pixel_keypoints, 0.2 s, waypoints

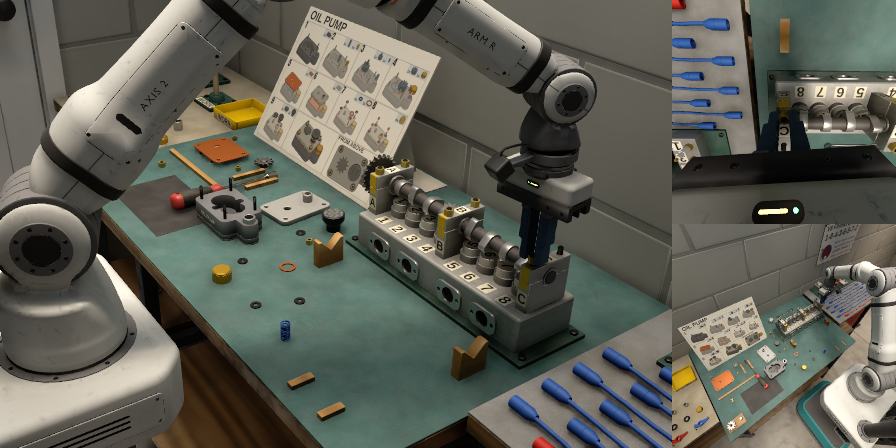R 261 36 1085, -1 87 49, -65 -38 66, 12. Base. Camera 709, 1 -88 -48

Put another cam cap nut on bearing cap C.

R708417501700548500692533501 B500500500
